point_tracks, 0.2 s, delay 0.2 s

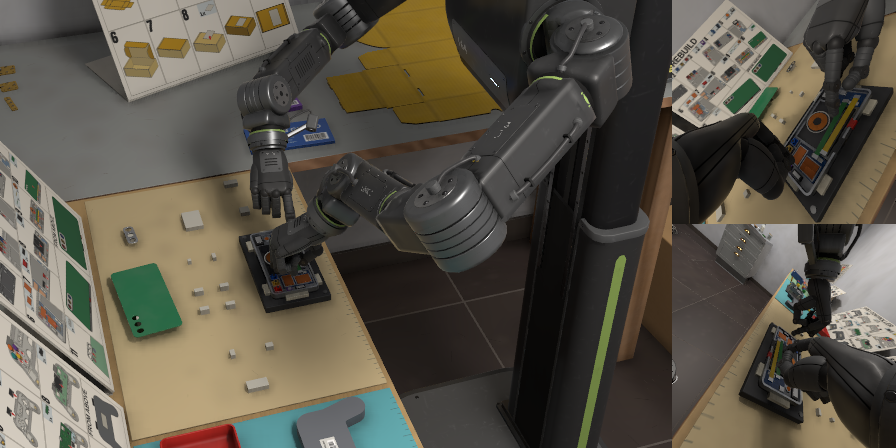R -89 -6 1715, 2 87 49, 12 49 -86, 0, tips 28 66 80, 25 93 102, 5 34 54, -8 32 50, -18 32 46. L -65 72 1605, 0 79 61, 100 3 -4, 0, tips 18 -37 67, 15 -39 104, 5 -37 63, -9 -33 56, -19 -32 50. Base. Camera 1084, 0 -79 -61
0: (277.1, 153.2, 1.655)
1: (280.0, 216.7, 1.723)
2: (280.9, 222.6, 1.706)
3: (0.028, 0.066, 0.080)
4: (0.025, 0.093, 0.102)
5: (0.005, 0.034, 0.054)
6: (-0.008, 0.032, 0.050)
7: (-0.018, 0.032, 0.046)
10: (290.5, 207.1, 1.532)
11: (299.1, 270.3, 1.605)
12: (286.0, 269.9, 1.605)
13: (0.018, -0.037, 0.067)
14: (0.015, -0.039, 0.104)
15: (0.005, -0.037, 0.063)
16: (-0.009, -0.033, 0.056)
17: (-0.019, -0.032, 0.050)
base: (0.000, 0.000, 0.000)

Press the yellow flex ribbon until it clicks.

0: (277.0, 153.1, 1.655)
1: (279.9, 216.6, 1.723)
2: (280.8, 222.5, 1.706)
3: (0.028, 0.066, 0.079)
4: (0.024, 0.093, 0.102)
5: (0.004, 0.034, 0.054)
6: (-0.008, 0.032, 0.049)
7: (-0.019, 0.031, 0.047)
10: (289.9, 206.5, 1.530)
11: (298.5, 269.9, 1.603)
12: (285.4, 269.5, 1.604)
14: (0.015, -0.040, 0.104)
15: (0.005, -0.036, 0.063)
